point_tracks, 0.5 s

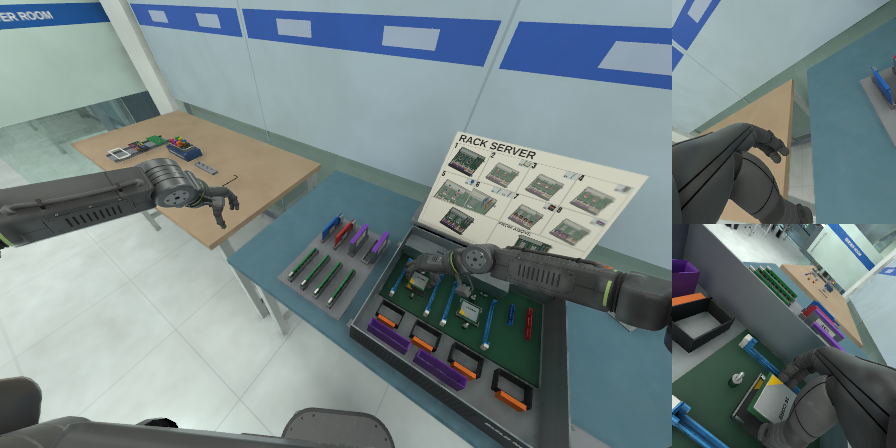R 250 168 673, -1 69 72, -83 -41 39, 46, tips 13 10 104, 20 69 106, 5 69 105, -8 36 49, -18 34 44. L -290 -23 605, 0 69 72, -8 72 -69, 58, tips 13 -4 105, 20 -75 105, 6 -74 105, -8 -34 56, -18 -33 50. Base. Camera 637, 0 -69 -72
0: (430.9, 255.4, 0.586)
1: (429.2, 284.5, 0.660)
2: (407.8, 273.2, 0.686)
3: (0.013, 0.010, 0.104)
4: (0.020, 0.069, 0.106)
5: (0.005, 0.069, 0.105)
6: (-0.008, 0.036, 0.049)
7: (-0.018, 0.034, 0.044)
10: (209.8, 177.3, 0.518)
11: (221.7, 225.0, 0.579)
12: (233.4, 205.0, 0.632)
13: (0.013, -0.004, 0.105)
14: (0.020, -0.075, 0.105)
15: (0.006, -0.074, 0.105)
16: (-0.008, -0.034, 0.056)
17: (-0.018, -0.033, 0.050)
base: (0.000, 0.000, 0.000)

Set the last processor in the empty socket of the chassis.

0: (429.3, 258.5, 0.595)
1: (425.4, 285.6, 0.672)
2: (409.0, 276.9, 0.692)
3: (0.013, 0.017, 0.104)
4: (0.020, 0.066, 0.105)
5: (0.005, 0.067, 0.105)
6: (-0.008, 0.035, 0.049)
10: (209.8, 177.3, 0.519)
11: (221.8, 225.0, 0.579)
12: (233.5, 204.9, 0.632)
